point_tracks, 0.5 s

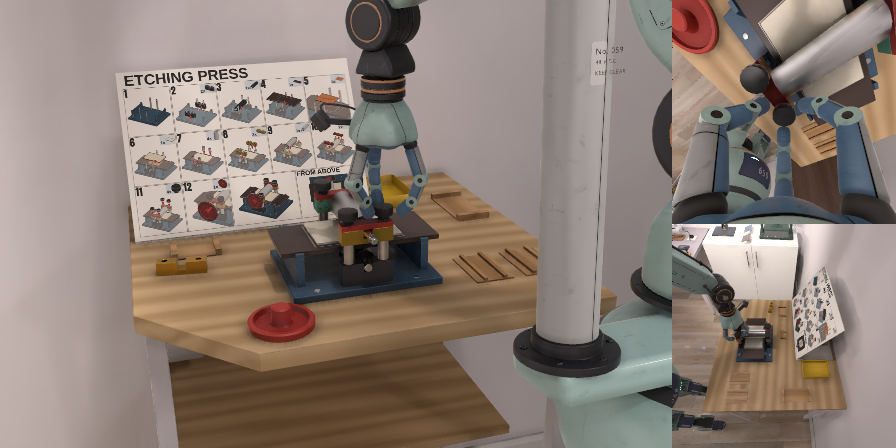R 66 -28 1040, 2 93 36, 75 -25 61, 38, tips 0 -27 146, 23 14 147, -24 13 147. Base. Camera 482, -2 -93 -36
0: (382.0, 119.0, 0.997)
1: (366.9, 208.1, 1.022)
2: (396.2, 198.3, 1.058)
3: (0.000, -0.027, 0.146)
4: (0.023, 0.014, 0.147)
5: (-0.024, 0.013, 0.147)
base: (0.000, 0.000, 0.000)

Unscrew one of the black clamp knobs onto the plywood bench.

0: (382.0, 121.9, 0.998)
1: (366.4, 203.6, 1.051)
2: (397.7, 207.7, 1.032)
3: (0.000, -0.023, 0.146)
4: (0.018, 0.011, 0.147)
5: (-0.019, 0.011, 0.147)
